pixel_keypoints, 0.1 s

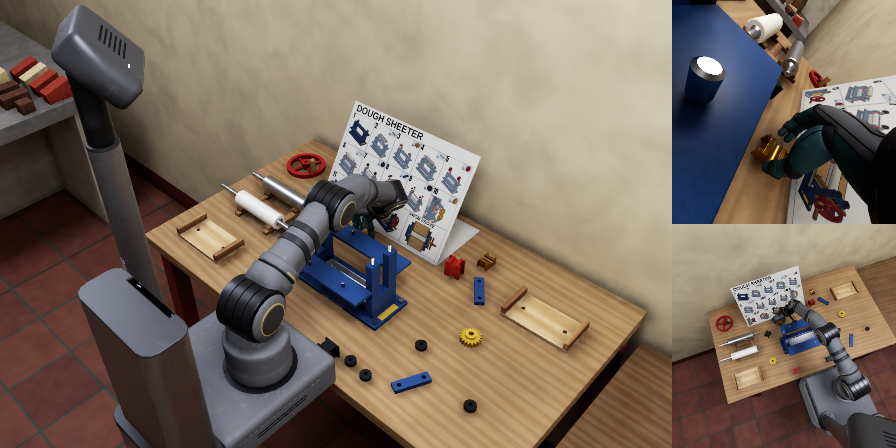R 75 24 1833, 4 77 64, -53 -52 66, 40, tips 13 13 105, 17 66 106, 4 65 105. Base. Camera 2015, -3 -77 -64

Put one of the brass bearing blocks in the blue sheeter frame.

R526465504532525506522510502t500506500i500494500m500495500
